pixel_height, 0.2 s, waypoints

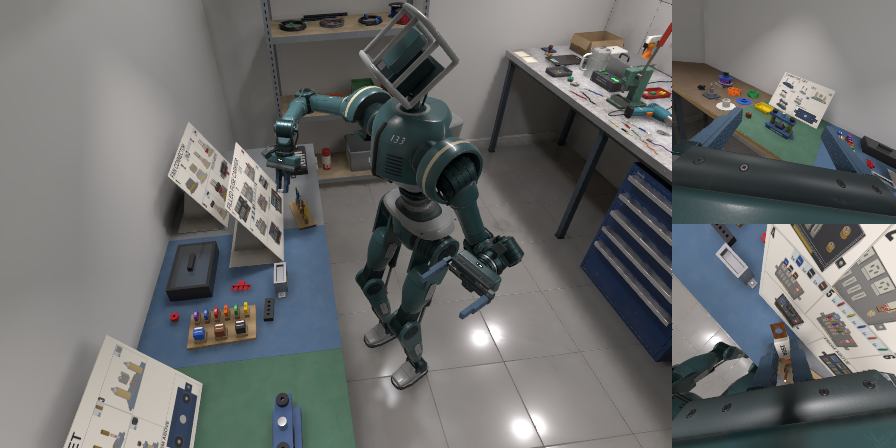R -222 825 1162, -13 93 -33, -91 2 41, 18. L 216 718 582, -83 7 -56, -56 -5 83, 110. Base. Camera 1029, -3 65 76, 100 4 0

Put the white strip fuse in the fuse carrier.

R280179196508513499492 L444294311 B500500500
